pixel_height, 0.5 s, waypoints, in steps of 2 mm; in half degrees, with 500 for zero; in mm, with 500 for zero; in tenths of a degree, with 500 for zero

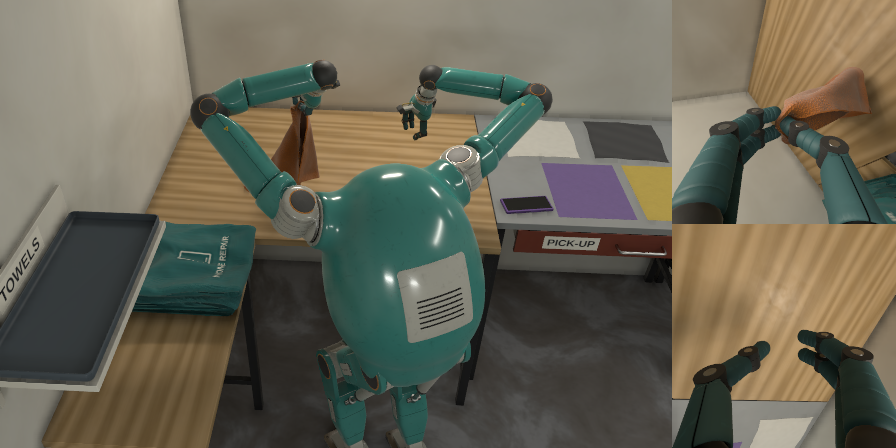R 250 1104 1831, -14 94 30, -39 -33 86, 30, tips 0 -24 145, 12 23 147, -12 23 147. L -97 926 1679, -29 71 64, 29 71 -64, 0, tips 0 3 145, 12 -11 147, -12 -10 146. Base. Camera 2074, 0 63 78, 100 0 0

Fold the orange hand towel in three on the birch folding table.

R412130486500500500499t500500500i500501500m500500500 L300103575500500500501t500475484i500520490m500518491 B383507424
